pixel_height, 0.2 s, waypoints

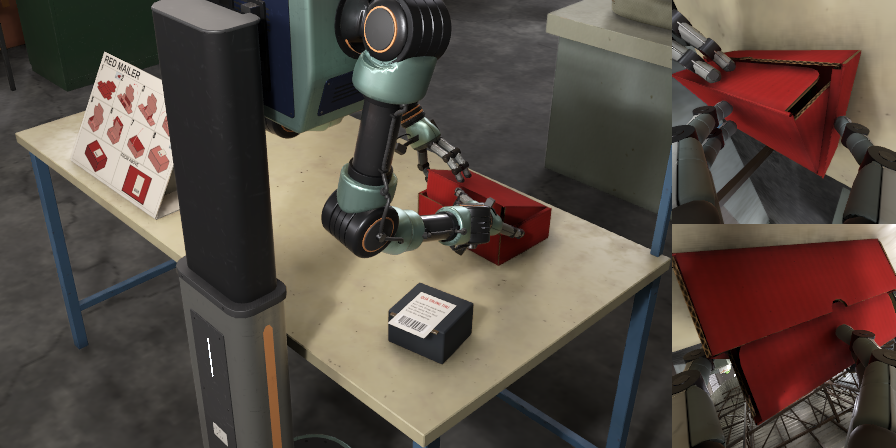R 299 956 1576, 29 44 85, -83 -34 45, 126, tips 0 -77 143, 12 61 147, -12 80 144. L 227 938 1705, 49 79 -36, -42 58 70, 105, tips 0 62 145, 12 -61 146, -12 -59 147. Base. Camera 1048, -1 52 85, 100 3 0

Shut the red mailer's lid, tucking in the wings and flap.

R487213091502498498488t500511504i500498501m500490505 L448182103507504505483t500489502i500507502m500500500 B500500500
